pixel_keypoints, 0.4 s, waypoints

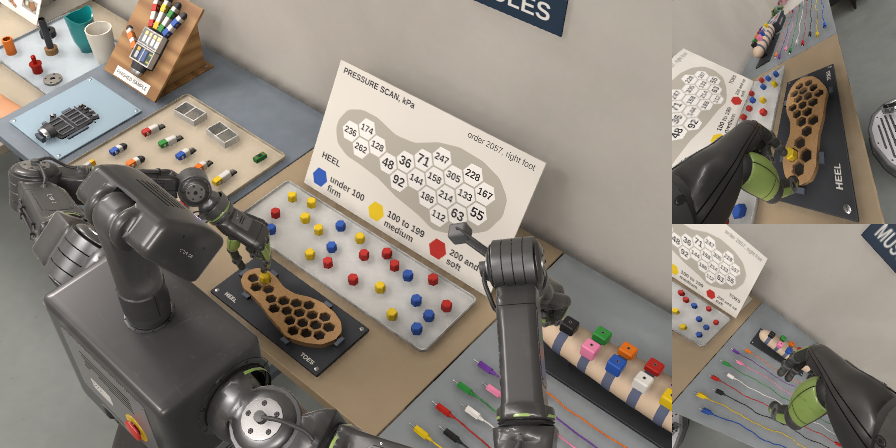R 269 153 1254, -11 77 63, 71 -38 59, 38, tips 15 21 124, 24 73 125, 6 73 125, -10 40 66, -21 39 59. L -175 89 1771, 4 70 71, -97 -14 19, 19, tips 15 -23 125, 15 -71 126, 7 -43 74, -10 -40 66, -22 -40 60. Base. Camera 1373, -4 -70 -71

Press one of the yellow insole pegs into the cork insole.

R700563500669664501690641499t500500500i500501500m500500500r500500500l500500500 L412510506408566506428570505t500500500i500500500m500500500r500500500l500500499 B500500500
